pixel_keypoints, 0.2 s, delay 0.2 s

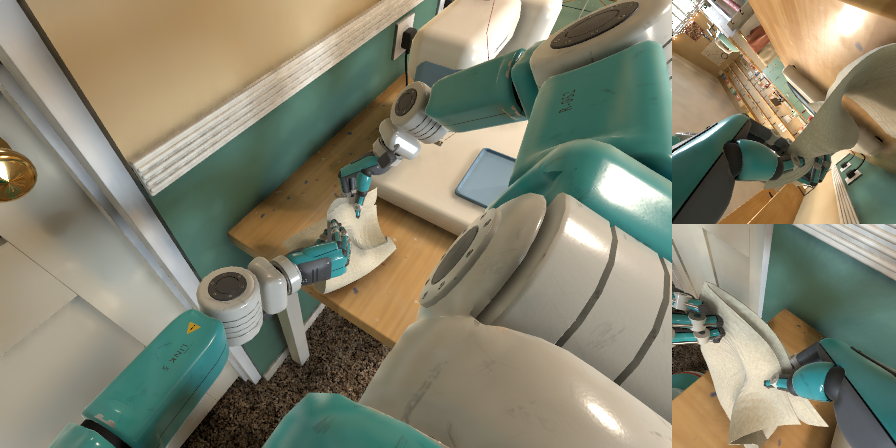R 24 -20 508, -7 94 34, -86 -23 45, 0, tips 10 25 84, 11 34 83, 2 32 85, -8 29 81, -18 30 72. L -3 17 455, 17 -59 79, -98 -14 11, 0, tips 9 -22 83, 13 -32 82, 3 -31 84, -9 -30 81, -18 -30 73. Head -55 52. Camera 1253, 0 -61 -79

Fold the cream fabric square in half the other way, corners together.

R524337439527467480516461482t502522491i502489495m502493496r500499500l500500500 L477624500t502479492i500511495m500505497r501501500l500500500 E500499
